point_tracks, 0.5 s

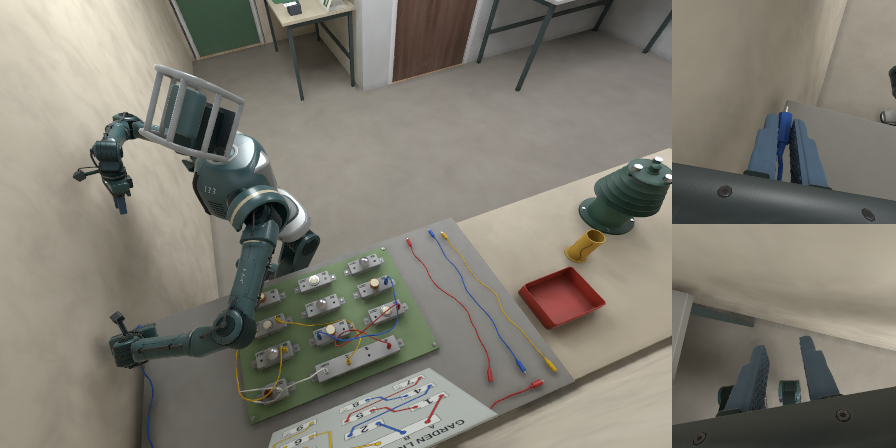R -739 -56 1029, -22 79 57, -70 -54 47, 30. L -632 341 961, -45 5 89, 86 -23 45, 12. Base. Camera 1005, -9 -59 -80
0: (113.1, 176.0, 0.960)
1: (122.7, 210.5, 1.017)
2: (117.3, 203.0, 1.040)
10: (132.6, 340.4, 0.854)
11: (144.0, 327.4, 0.968)
12: (132.3, 331.3, 0.954)
base: (0.000, 0.000, 0.000)

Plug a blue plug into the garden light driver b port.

0: (113.1, 176.0, 0.961)
1: (122.7, 210.5, 1.017)
2: (117.3, 203.0, 1.041)
10: (132.2, 312.5, 0.848)
11: (136.7, 314.6, 0.949)
12: (130.0, 312.4, 0.942)
